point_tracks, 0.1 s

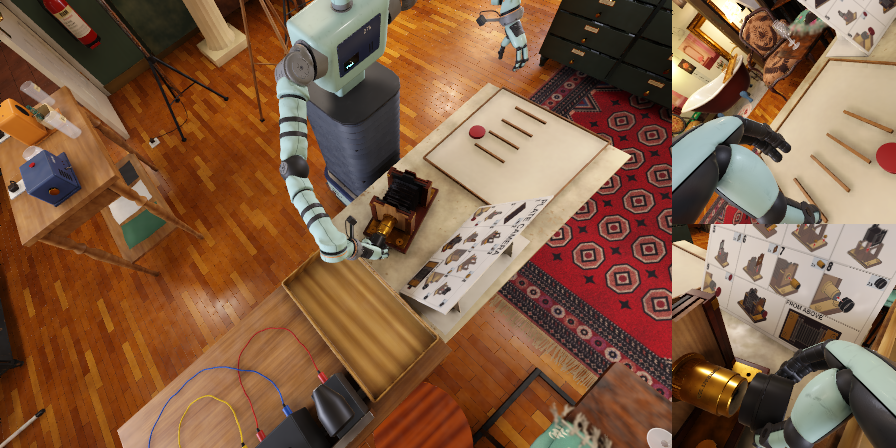R 133 64 970, 30 -23 93, 83 54 -14, 44, tips 9 8 104, 20 64 105, 7 65 105. L 571 -537 991, 20 40 90, -50 -75 44, 56, tips 13 -4 104, 20 -74 105, 5 -73 105. Base. Camera 1037, -20 -40 -89
0: (368.7, 255.0, 0.859)
1: (367.6, 237.5, 0.974)
2: (384.5, 248.3, 0.965)
3: (0.009, 0.008, 0.104)
4: (0.020, 0.064, 0.105)
5: (0.007, 0.065, 0.105)
10: (520.7, 24.6, 0.883)
11: (499.4, 54.7, 1.008)
12: (516.7, 66.5, 0.974)
13: (0.013, -0.004, 0.104)
14: (0.020, -0.074, 0.105)
15: (0.005, -0.073, 0.105)
base: (0.000, 0.000, 0.000)

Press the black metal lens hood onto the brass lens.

0: (368.7, 255.9, 0.870)
1: (369.5, 239.7, 0.984)
2: (382.4, 247.9, 0.978)
3: (0.015, 0.052, 0.090)
4: (0.018, 0.041, 0.098)
5: (0.005, 0.042, 0.097)
10: (520.8, 24.7, 0.884)
11: (499.4, 54.8, 1.008)
12: (516.8, 66.5, 0.974)
13: (0.013, -0.005, 0.104)
14: (0.020, -0.073, 0.105)
15: (0.005, -0.074, 0.105)
